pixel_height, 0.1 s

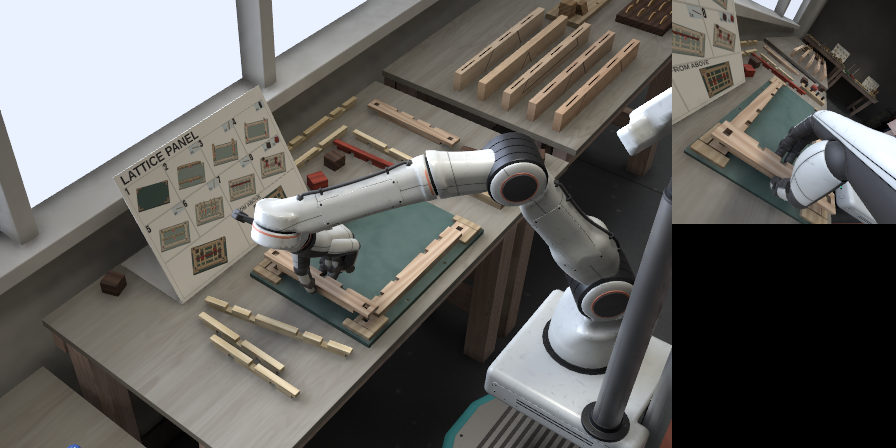R -38 1266 1245, 0 100 0, 63 0 78, 30, tips 21 41 176, 34 93 178, 9 93 178, -14 60 80, -31 59 73. Base. Camera 1318, 0 67 74, 100 0 0

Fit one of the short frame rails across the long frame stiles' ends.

R319276054499499499485t502522493i499489497m499489496r499501499l500500500 B500500500
